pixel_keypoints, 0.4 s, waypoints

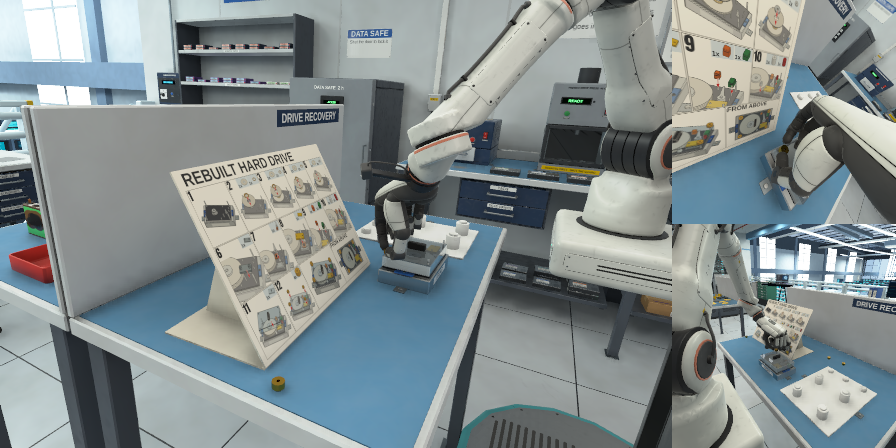R 110 63 844, -4 94 33, -17 -34 93, 8, tips 24 46 154, 25 88 157, 9 61 103, -14 58 90, -31 56 81. Base. Camera 369, 4 -95 -31

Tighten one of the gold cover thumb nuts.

R557461503558545507543538496i500499500m499501502r500500504l501500503 B500500500
